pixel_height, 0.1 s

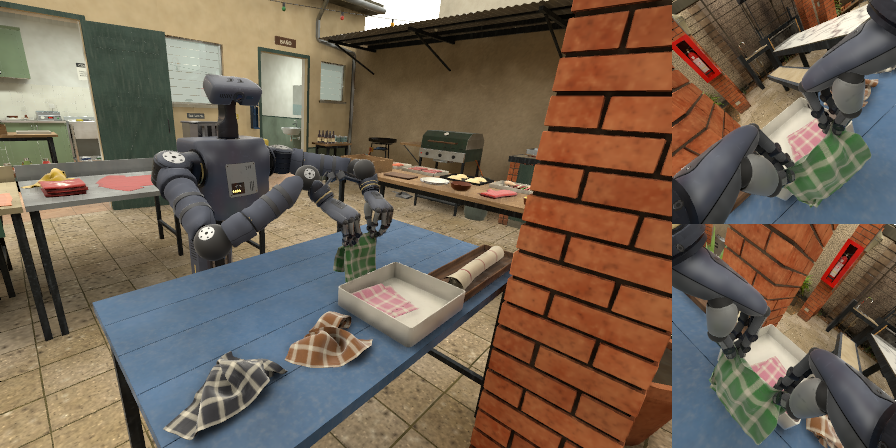R 60 365 930, 19 98 5, 85 -14 -50, 0, tips 16 39 125, 22 52 126, 4 53 124, -12 43 120, -27 49 109. L 132 366 999, -5 98 -18, -49 13 86, 0, tips 15 -37 125, 21 -51 126, 3 -51 123, -13 -47 122, -28 -49 110. Base. Camera 529, 1 32 95, 100 -4 0

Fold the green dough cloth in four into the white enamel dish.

R355243159499500498500t504541477i496474487m501491495r500501500l500500500 L377236158499499499500t506459478i497525488m501507496r500499500l500500500 B500500500
